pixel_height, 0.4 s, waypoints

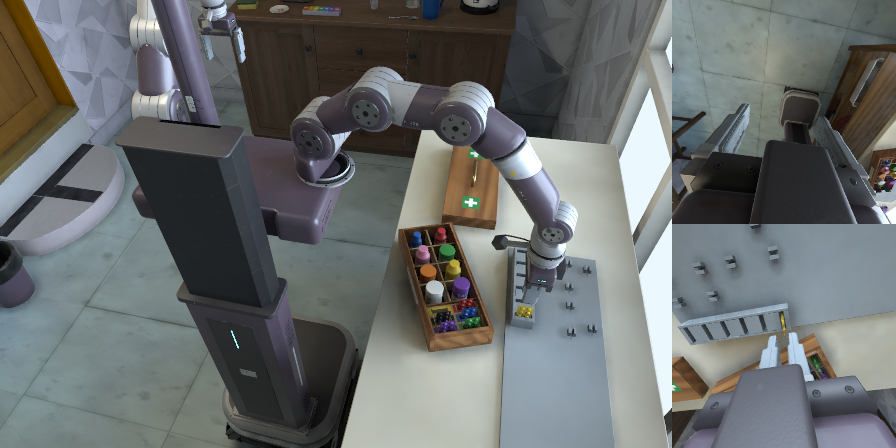R 358 920 653, -1 100 0, -24 0 -97, 15. L -378 707 1400, 0 100 0, 96 0 -26, 94. Base. Camera 1045, -5 72 69, 100 7 0

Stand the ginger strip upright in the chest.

R525307070500501499500 L224055338 B500500500
